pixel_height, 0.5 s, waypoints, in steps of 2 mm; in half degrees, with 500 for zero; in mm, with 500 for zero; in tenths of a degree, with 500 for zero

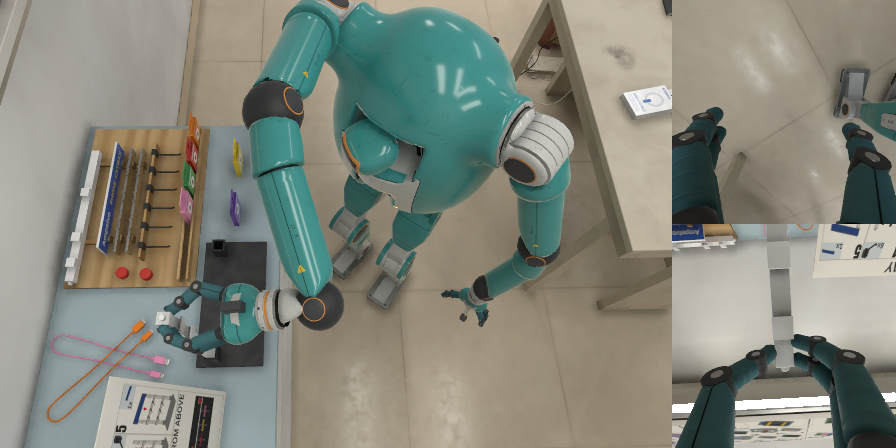R -233 748 160, -96 26 -4, 4 -1 -100, 13, tips 0 -15 144, 12 15 146, -12 15 146. L 462 1565 381, 0 100 0, -80 0 60, 126, tips 0 75 145, 12 -74 147, -12 -74 147. Base. Camera 1916, 2 92 40, 100 -3 0

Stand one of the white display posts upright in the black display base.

R174321578500499500487t500530484i500474488m500474488 L463307176 B500500500
